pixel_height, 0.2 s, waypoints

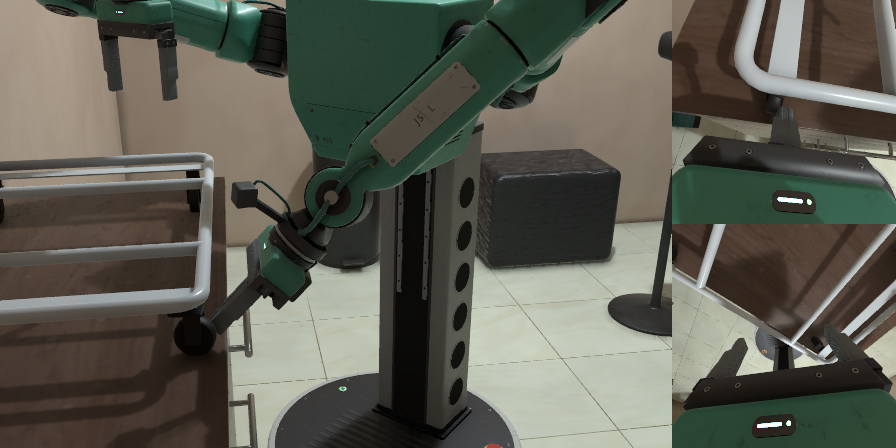R -283 206 1101, 0 100 0, -80 0 60, 110. L -142 434 812, -69 72 -10, -13 0 99, 0. Camera 467, 0 36 93, 100 1 0

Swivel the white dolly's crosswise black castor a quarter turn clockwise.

R140086261500500500500 L218325034500499500500
